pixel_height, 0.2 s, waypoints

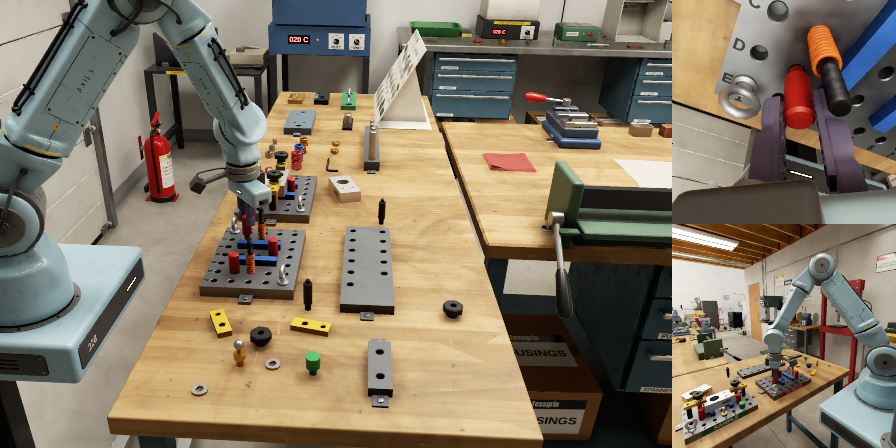R -179 538 1091, -1 100 2, 60 2 -80, 18. Base. Camera 600, 1 45 89, 100 -2 0

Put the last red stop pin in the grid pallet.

R244217058500500500494 B500500500
